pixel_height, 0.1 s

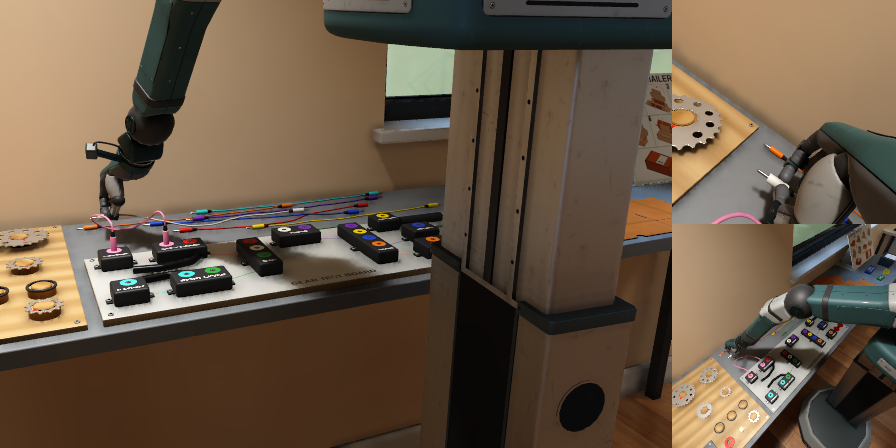R -416 388 1204, -21 97 -9, -48 -2 88, 0, tips 18 36 106, 19 55 108, 7 43 65. Base. Camera 426, 1 31 95, 100 -2 0

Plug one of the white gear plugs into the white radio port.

R113194087506493497501t500505498i501494497m500501498 B500500500
